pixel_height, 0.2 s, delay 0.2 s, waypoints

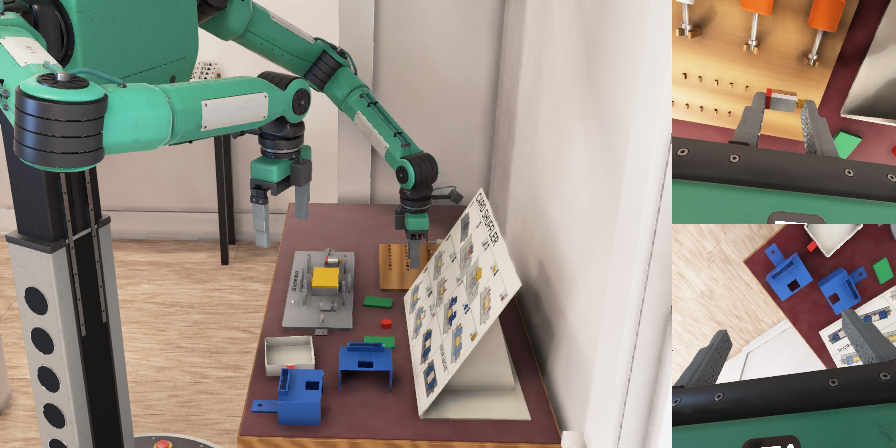R -82 550 1224, 0 100 0, 46 0 89, 110. L 177 842 1692, 1 100 0, 1 0 -100, 36. Base. Camera 902, 0 41 91, 100 0 0

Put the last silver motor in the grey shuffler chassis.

R281224352500500500500 L379257090499422502465 B500500500
